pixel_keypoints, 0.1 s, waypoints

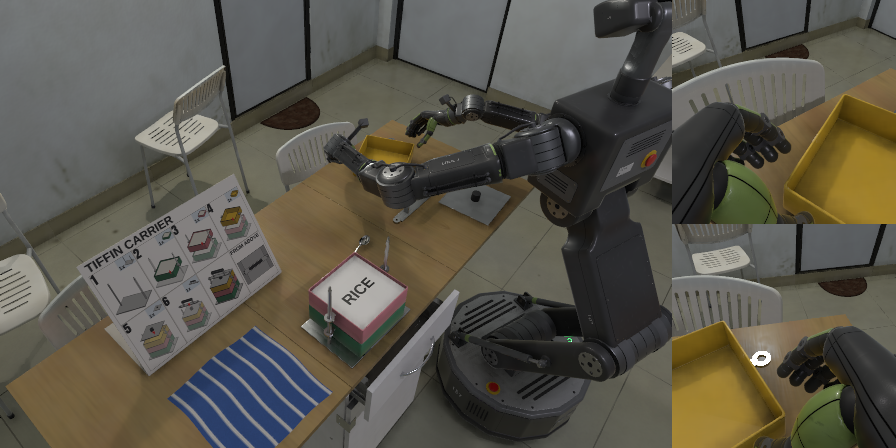R 266 -291 1707, -56 73 39, -38 -65 66, 56, tips 15 11 125, 21 82 125, 4 82 125, -13 82 121, -27 85 109. L 60 -216 1630, 51 36 78, 52 59 -61, 56, tips 15 -11 124, 21 -82 126, 4 -82 125, -12 -83 122, -28 -85 109. Base. Camera 1058, 1 -72 -69

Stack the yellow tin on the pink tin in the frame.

R596349522578398524570383519t500500500i500500500r500500500 L500392526524425527512410522t500500500m500501500r500500500l500500500 B500500500
